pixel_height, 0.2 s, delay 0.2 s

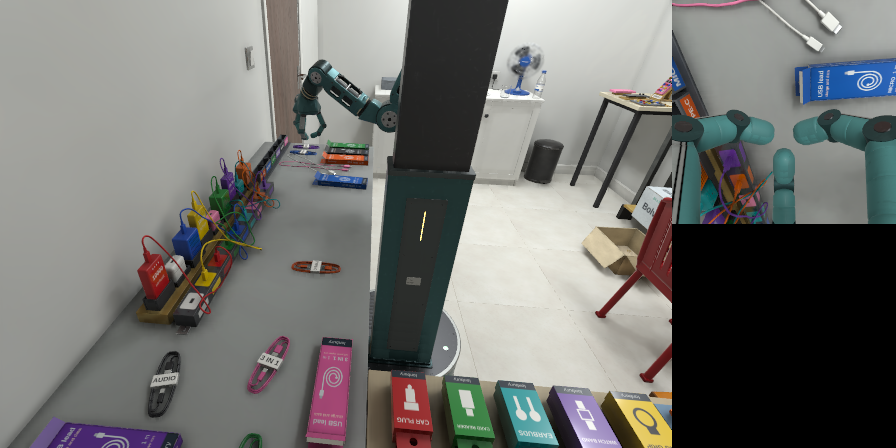R -98 411 1257, 0 100 0, 72 0 -70, 19, tips 0 -18 137, 15 9 137, -16 9 136. Base. Camera 580, 1 53 85, 100 -1 0

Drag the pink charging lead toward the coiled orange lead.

R307137169500500500501t500500500i500499500m500500500 B600500502
